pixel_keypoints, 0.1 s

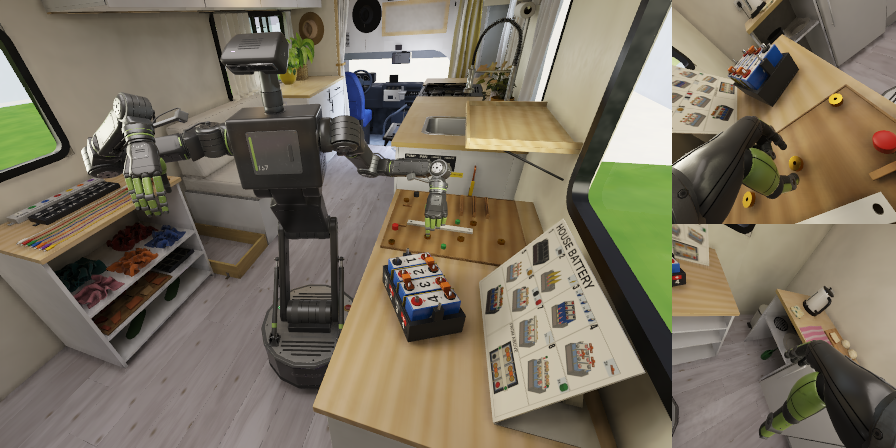R -423 -62 755, 6 83 56, 32 51 -80, 96, tips 15 -12 123, 21 106 124, 4 106 125, -13 107 122, -28 104 102. L 346 21 1136, 6 83 56, 30 -55 78, 25, tips 15 -19 125, 15 -74 126, 6 -44 75, -10 -40 66, -22 -39 59. Base. Camera 726, -7 -83 -56

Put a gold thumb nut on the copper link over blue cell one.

R310392500t500500500 L593472511590509506590517514t500500500i499501500m500500499r500500499l500500500 B500500500
